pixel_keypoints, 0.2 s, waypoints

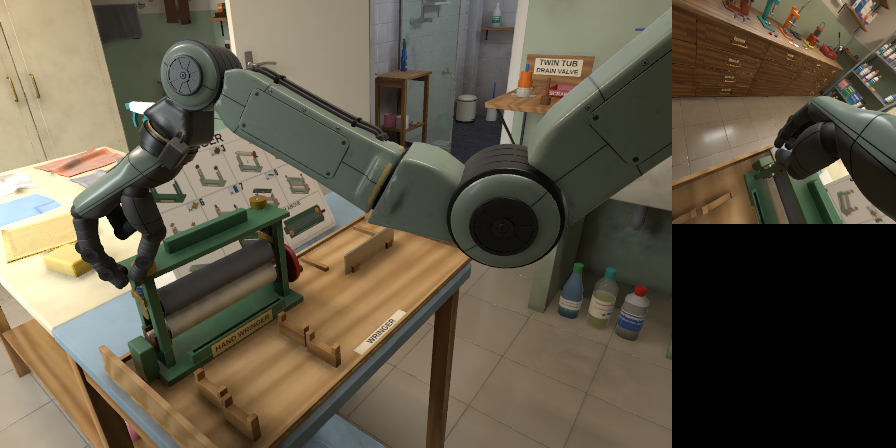R -258 60 572, 4 90 42, -100 3 2, 5, tips 21 50 144, 30 69 149, 8 80 149, -14 52 65. Base. Camera 1282, -4 -89 -45

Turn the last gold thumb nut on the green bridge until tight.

R275432503312564503286565504t499497501i500501500m500497499r500499504 B500500500
